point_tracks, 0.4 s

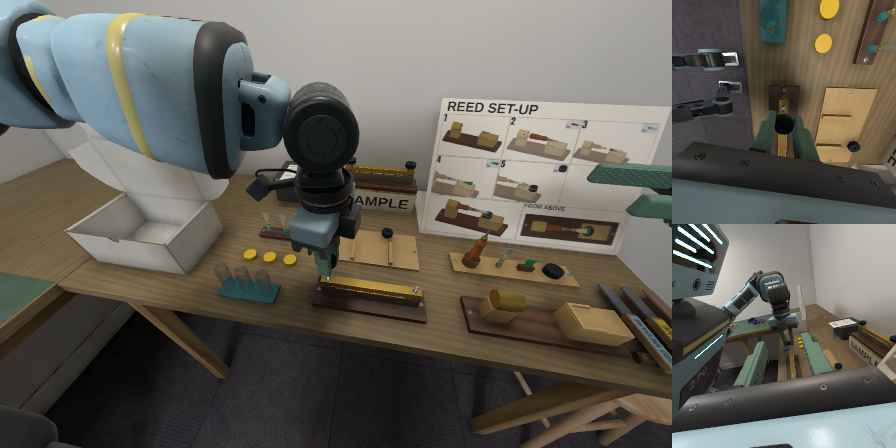R 294 -36 226, -98 -12 13, 17 -66 73, 48. L -12 59 361, 1 75 66, 36 -62 70, 23. Base. Camera 384, 0 -75 -67
0: (773.5, 200.1, 0.210)
1: (656.1, 208.5, 0.201)
2: (602.8, 171.0, 0.251)
10: (324.0, 198.8, 0.282)
11: (332.4, 250.3, 0.376)
12: (322.2, 270.1, 0.346)
base: (0.000, 0.000, 0.000)

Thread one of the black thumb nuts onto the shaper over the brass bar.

0: (773.2, 200.0, 0.211)
1: (655.9, 208.4, 0.201)
2: (602.6, 170.9, 0.251)
10: (322.7, 204.9, 0.289)
11: (328.9, 258.8, 0.376)
12: (323.9, 268.4, 0.361)
